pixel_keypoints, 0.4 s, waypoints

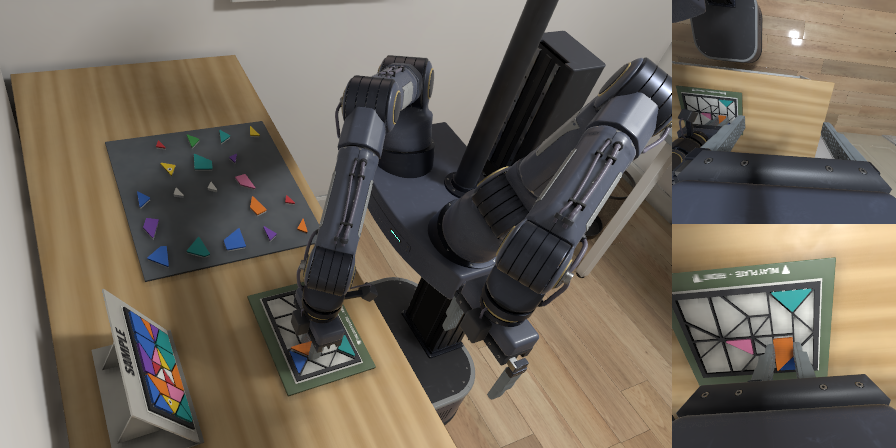R -47 228 1133, -16 68 72, 41 71 -58, 25. L 200 192 884, -16 68 71, 42 70 -57, 110. Base. Camera 1000, 16 -68 -71

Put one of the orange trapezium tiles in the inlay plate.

R483626503471670500478694505 L664623500661751500612642500 B500500500
